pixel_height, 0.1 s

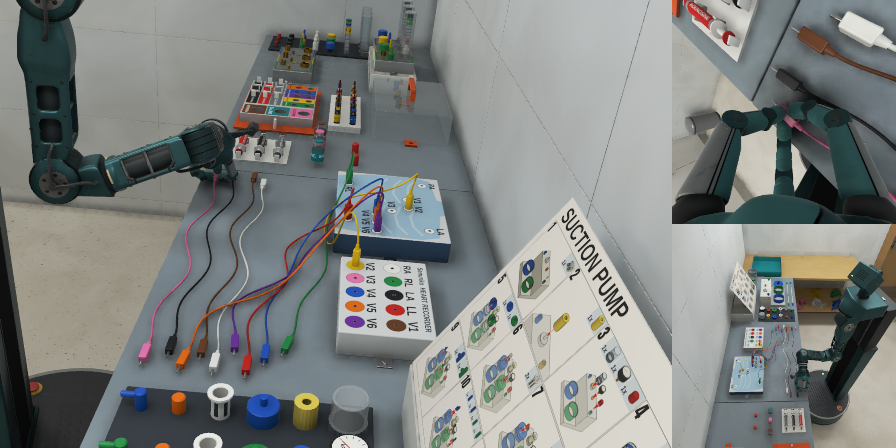R -202 683 1448, 1 81 59, -3 59 -81, 7, tips 0 -7 150, 12 7 151, -13 7 152. Base. Camera 705, 4 48 88, 100 -9 0

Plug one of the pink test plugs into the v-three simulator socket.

R216165037500500500493t500501499i491495495m509495495 B500500500
